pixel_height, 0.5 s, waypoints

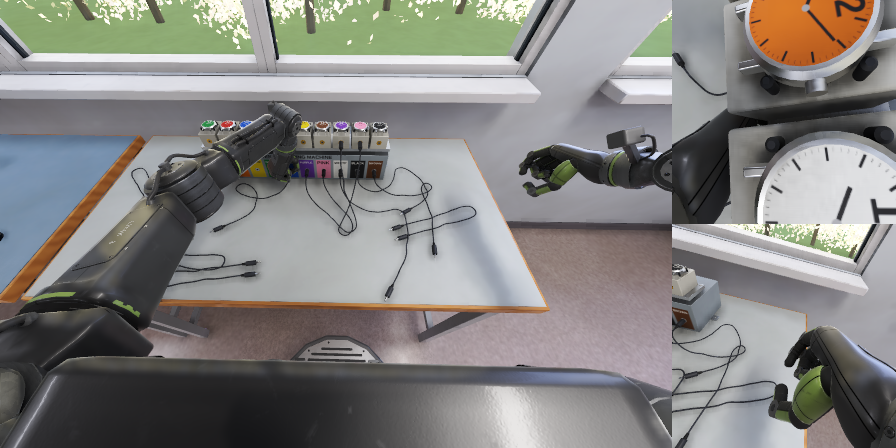R 420 367 370, -40 90 16, 19 -9 98, 13, tips 17 27 106, 17 67 108, 6 43 74, -10 40 66, -21 39 60. L -148 526 569, 36 87 34, 83 -46 30, 0, tips 9 -39 104, 18 -58 107, 6 -45 63, -10 -43 56, -22 -42 51. Base. Head 1 56. Camera 559, 0 82 57, 100 0 0

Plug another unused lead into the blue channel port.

R518180190500500500501t500500500i500500500m501500500r500500500l500500500 L291173033501501500504t501507501i499495500m500501501r500500501l500500500 B500501500
